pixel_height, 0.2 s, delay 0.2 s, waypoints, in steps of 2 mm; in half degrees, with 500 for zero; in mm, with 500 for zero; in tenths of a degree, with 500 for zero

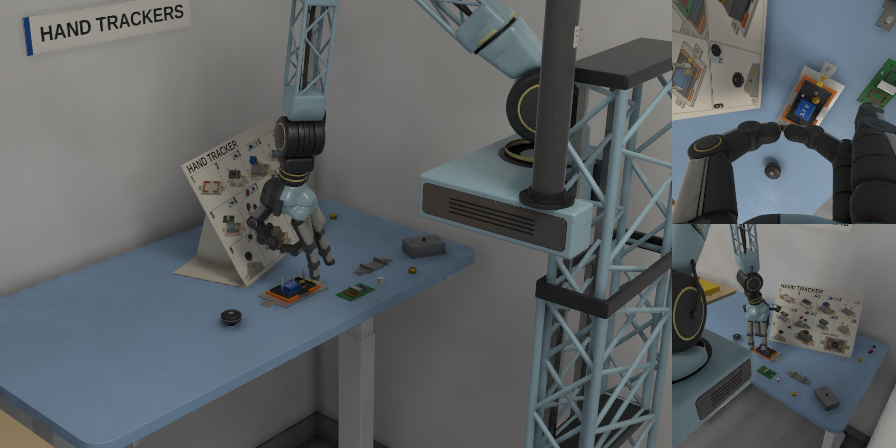R -122 836 1922, -18 97 19, 92 23 -32, 4, tips 0 -16 158, 30 104 173, 0 10 160, -30 95 176. Base. Camera 1791, 0 38 93, 100 0 0

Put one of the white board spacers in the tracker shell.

R292248475484518489496t500505498i500504498m500492496r500501500 B500500499
